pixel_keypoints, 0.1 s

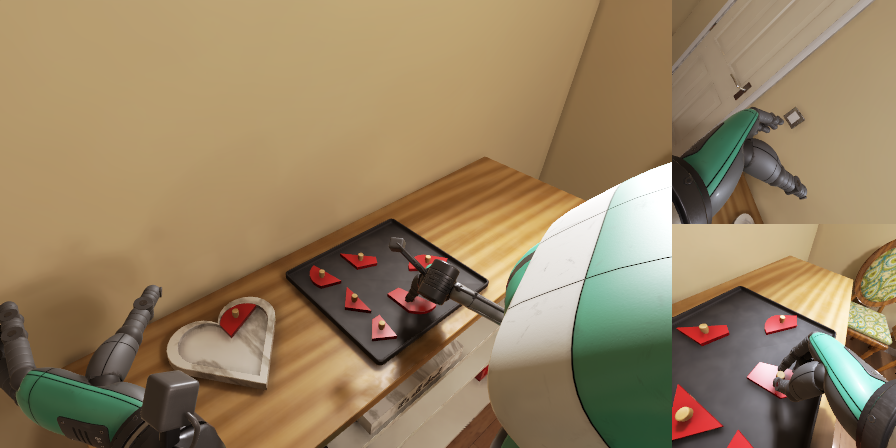R 173 156 993, -33 57 75, 65 -44 62, 2, tips 15 33 125, 16 57 126, 7 44 72, -10 40 65, -21 39 58. L -231 76 406, -29 -60 74, 95 -12 27, 96, tips 15 12 123, 21 -106 124, 4 -106 125, -13 -107 122, -28 -104 102. Base. Camera 748, 3 -80 -60

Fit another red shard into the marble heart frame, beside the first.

R603562499574605501577599497t501510497i501492497m500500497r500500497l501500498 L226808500 B500500500
